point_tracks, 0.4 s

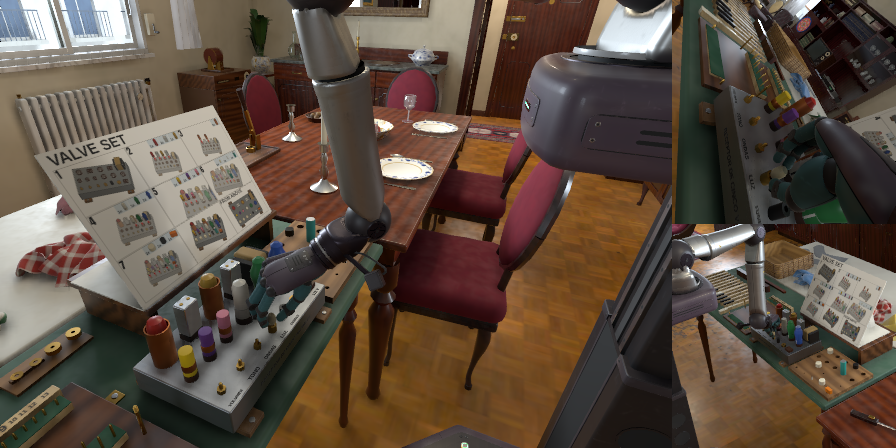R -110 160 655, -36 78 51, -83 -2 -56, 18, tips 15 30 125, 24 63 126, 6 63 126, -10 40 66, -21 39 60. Base. Camera 558, 2 -87 -49
0: (292.9, 265.1, 0.594)
1: (281.7, 314.0, 0.665)
2: (261.6, 316.5, 0.644)
3: (0.015, 0.030, 0.125)
4: (0.024, 0.063, 0.126)
5: (0.006, 0.063, 0.126)
6: (-0.010, 0.040, 0.066)
7: (-0.021, 0.039, 0.060)
base: (0.000, 0.000, 0.000)

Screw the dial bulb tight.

0: (288.5, 251.2, 0.628)
1: (275.1, 308.9, 0.677)
2: (268.9, 318.8, 0.640)
3: (0.015, 0.031, 0.125)
4: (0.024, 0.064, 0.126)
